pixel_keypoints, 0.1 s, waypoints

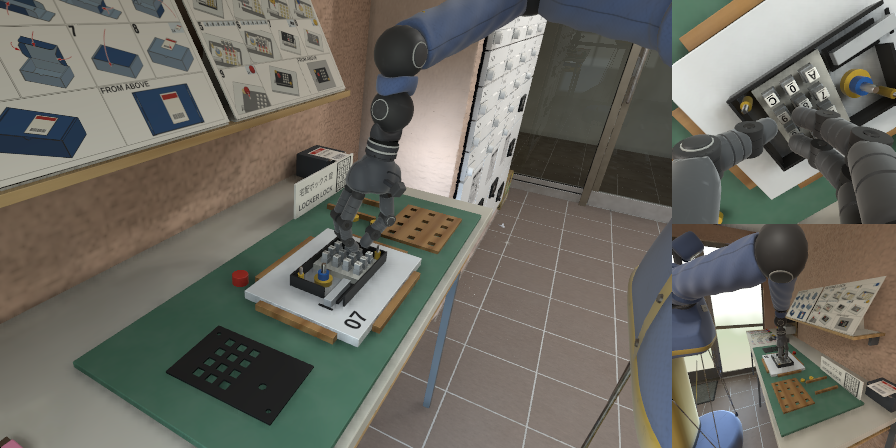R 46 30 896, -20 89 41, -88 2 -47, 12, tips 0 -18 176, 15 17 178, -15 16 178. Base. Camera 522, 6 -89 -46

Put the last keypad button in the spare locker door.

R536435496529516498513517494t500499501i500502501m500501500 B500500500
